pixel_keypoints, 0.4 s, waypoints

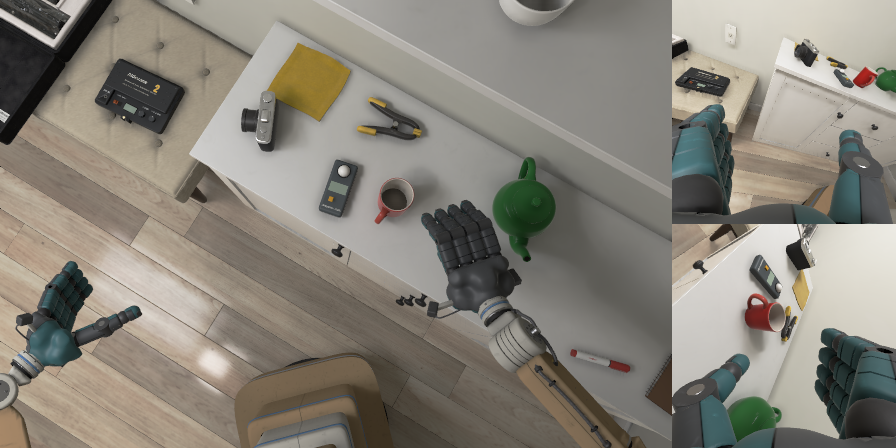R 231 28 1095, -32 -69 65, -10 -66 -74, 101, tips 0 -65 180, 43 62 183, 14 62 183, -14 62 183, -43 62 183. L -532 167 1204, 54 -64 55, 84 35 -42, 156, tips 0 97 180, 43 -93 183, 14 -93 183, -14 -93 183, -43 -93 183. Camera 1289, 0 -15 -99

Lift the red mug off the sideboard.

R634515516598515516607442555t500501500i500500500m500500500r500500500l500500500 L223667500293632500242585500
